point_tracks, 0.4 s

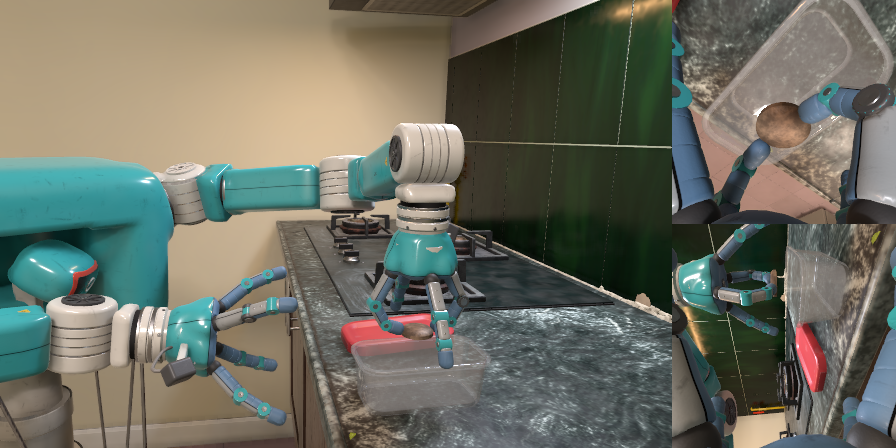R -60 131 561, 97 8 21, -22 58 79, 126, tips 0 -86 115, 86 0 115, 0 86 115, -86 0 115. L 99 130 594, -1 98 18, 98 -2 19, 33, tips 0 22 111, 85 0 117, 0 -24 111, -84 0 118. Camera 317, 1 -98 -18
0: (173.3, 334.4, 0.536)
1: (292.2, 310.0, 0.504)
2: (275.2, 360.6, 0.619)
3: (0.000, -0.086, 0.115)
4: (0.086, 0.000, 0.115)
5: (0.000, 0.086, 0.115)
6: (-0.086, 0.000, 0.115)
10: (420.7, 233.6, 0.572)
11: (437.3, 329.4, 0.599)
12: (395.5, 332.3, 0.589)
13: (0.000, 0.022, 0.111)
14: (0.085, 0.000, 0.117)
15: (0.000, -0.024, 0.111)
16: (-0.084, 0.000, 0.118)

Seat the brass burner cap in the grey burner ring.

0: (173.6, 334.8, 0.536)
1: (292.5, 310.5, 0.504)
2: (275.4, 360.9, 0.619)
4: (0.086, 0.000, 0.114)
10: (421.2, 229.7, 0.572)
11: (432.1, 325.9, 0.598)
12: (401.9, 328.0, 0.590)
13: (0.000, 0.012, 0.105)
14: (0.078, 0.000, 0.121)
15: (0.000, -0.008, 0.102)
16: (-0.078, 0.000, 0.120)
